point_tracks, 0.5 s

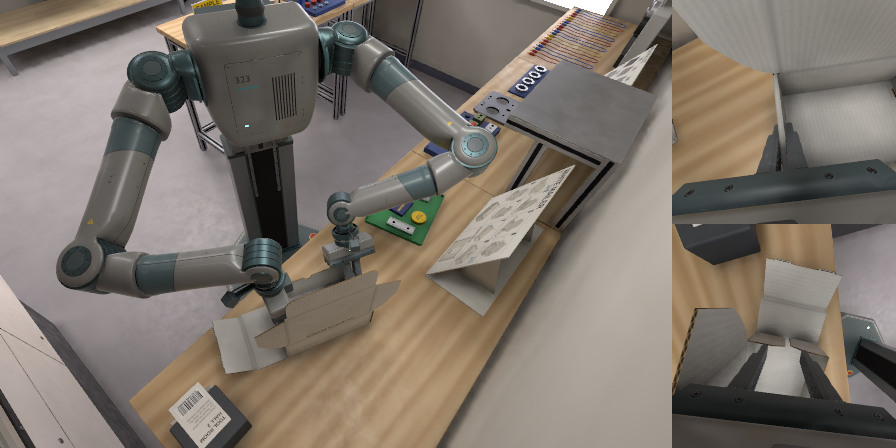R -140 225 903, 0 60 80, -46 -71 53, 60. L 57 193 1022, 17 89 42, -91 30 -28, 8. Base. Camera 954, 4 -61 -79
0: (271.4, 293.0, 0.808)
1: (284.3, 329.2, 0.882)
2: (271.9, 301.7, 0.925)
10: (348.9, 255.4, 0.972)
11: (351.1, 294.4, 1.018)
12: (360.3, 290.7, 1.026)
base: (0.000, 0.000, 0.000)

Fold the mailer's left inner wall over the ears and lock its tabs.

0: (299.1, 275.7, 0.806)
1: (317.2, 305.9, 0.889)
2: (297.4, 296.9, 0.909)
10: (348.9, 254.7, 0.973)
11: (351.6, 293.5, 1.020)
12: (359.5, 290.3, 1.027)
